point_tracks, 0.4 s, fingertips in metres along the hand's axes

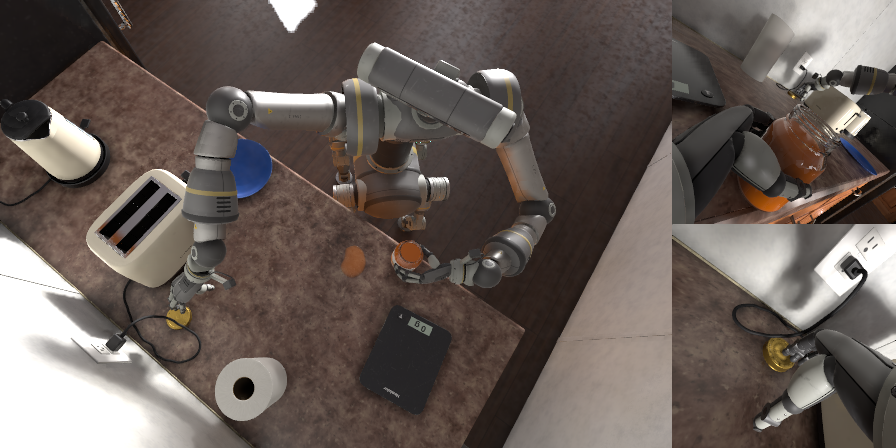R -360 192 960, -6 38 92, -77 57 -29, 78, tips 13 -6 105, 18 85 106, 3 84 105, -10 85 102, -24 84 88. L 190 85 986, -71 -58 39, 69 -68 24, 67, tips 13 -1 104, 18 -80 105, 4 -80 105, -10 -80 102, -23 -77 91. Camera 1011, 0 -33 -94
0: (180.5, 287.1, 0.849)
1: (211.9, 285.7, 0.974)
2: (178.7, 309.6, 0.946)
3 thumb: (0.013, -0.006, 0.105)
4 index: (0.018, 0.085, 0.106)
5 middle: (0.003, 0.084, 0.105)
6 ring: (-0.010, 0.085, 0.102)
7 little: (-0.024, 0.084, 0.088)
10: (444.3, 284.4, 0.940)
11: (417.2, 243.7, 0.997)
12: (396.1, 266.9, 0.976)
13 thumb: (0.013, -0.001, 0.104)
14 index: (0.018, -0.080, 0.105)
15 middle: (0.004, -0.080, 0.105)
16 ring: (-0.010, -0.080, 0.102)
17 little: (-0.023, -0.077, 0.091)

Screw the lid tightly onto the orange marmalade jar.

0: (180.1, 289.1, 0.859)
1: (211.5, 287.4, 0.983)
2: (178.0, 311.2, 0.955)
3 thumb: (0.013, -0.007, 0.105)
4 index: (0.018, 0.086, 0.106)
5 middle: (0.003, 0.085, 0.105)
6 ring: (-0.010, 0.086, 0.102)
7 little: (-0.023, 0.084, 0.088)
10: (444.3, 284.6, 0.940)
11: (415.5, 245.8, 0.995)
12: (398.0, 265.0, 0.978)
13 thumb: (0.015, -0.049, 0.093)
14 index: (0.017, -0.051, 0.103)
15 middle: (0.003, -0.065, 0.104)
16 ring: (-0.009, -0.073, 0.102)
17 little: (-0.023, -0.074, 0.093)
